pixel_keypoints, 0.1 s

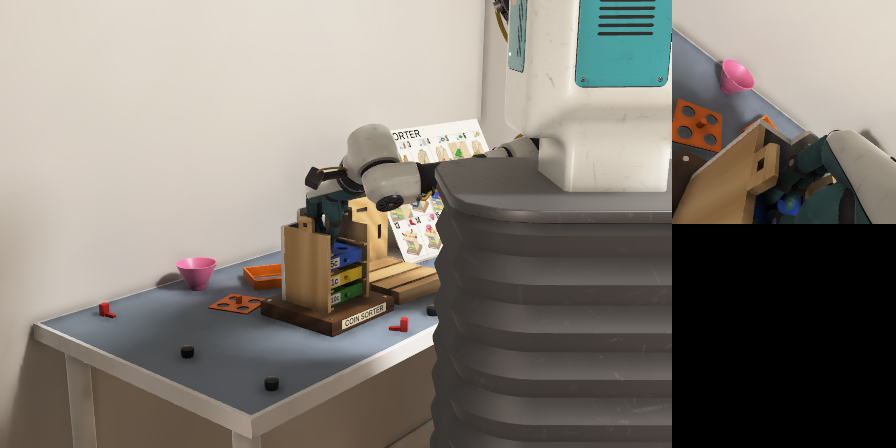R -18 26 1449, 0 89 45, -61 -36 71, 4, tips 15 38 124, 24 55 126, 6 59 126, -10 41 60, -22 40 54. Base. Camera 516, -1 -97 -24

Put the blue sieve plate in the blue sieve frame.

R490428500494525502487519499t500506498i499497499m500497499r500500500l501499501 B500500500
